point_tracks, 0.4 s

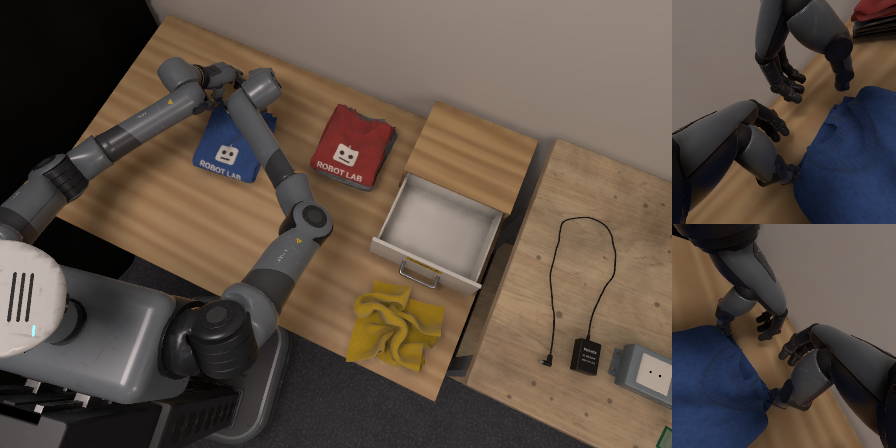R -201 -340 1283, -1 32 95, -18 -93 31, 49, tips 17 14 124, 26 79 124, 6 80 124, -15 79 121. L -295 -361 1319, 1 28 96, -64 74 -21, 48, tips 17 -14 124, 26 -79 125, 6 -79 124, -15 -79 121. Base. Camera 1196, 0 -30 -95
0: (254.4, 70.6, 1.169)
1: (262.9, 109.0, 1.272)
2: (259.6, 87.5, 1.293)
3: (0.017, 0.014, 0.124)
4: (0.026, 0.079, 0.124)
5: (0.006, 0.080, 0.124)
6: (-0.015, 0.079, 0.121)
10: (219.4, 68.5, 1.204)
11: (221.4, 102.4, 1.312)
12: (238.1, 85.8, 1.326)
13: (0.017, -0.014, 0.124)
14: (0.026, -0.079, 0.125)
15: (0.006, -0.079, 0.124)
16: (-0.015, -0.079, 0.121)
base: (0.000, 0.000, 0.000)

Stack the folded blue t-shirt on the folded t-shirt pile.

0: (258.9, 79.5, 1.191)
1: (265.0, 119.2, 1.287)
2: (262.7, 99.0, 1.314)
3: (0.017, 0.013, 0.124)
4: (0.027, 0.079, 0.124)
10: (216.7, 68.7, 1.203)
11: (216.0, 106.3, 1.302)
12: (234.1, 91.7, 1.324)
13: (0.017, -0.014, 0.123)
14: (0.026, -0.079, 0.124)
15: (0.006, -0.079, 0.125)
16: (-0.016, -0.079, 0.122)
